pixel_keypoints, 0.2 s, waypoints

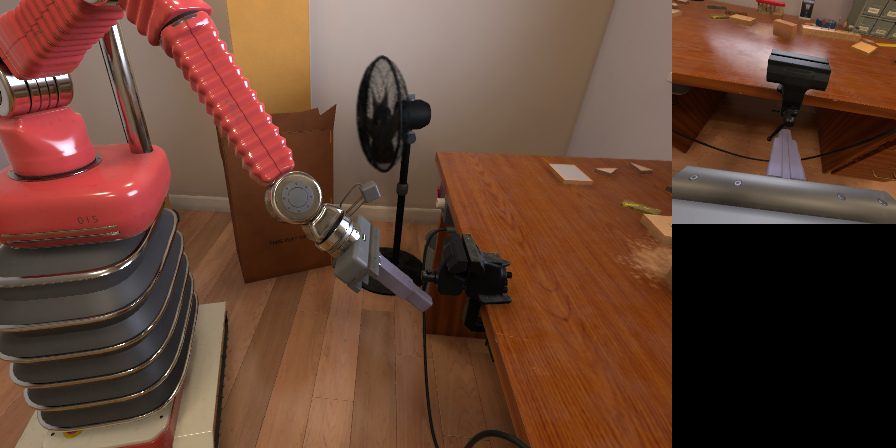R 143 128 628, 76 61 24, -11 49 -87, 0. Camera 1149, 0 -86 -50

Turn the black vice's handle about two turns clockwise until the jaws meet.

R533518534584573536585587530
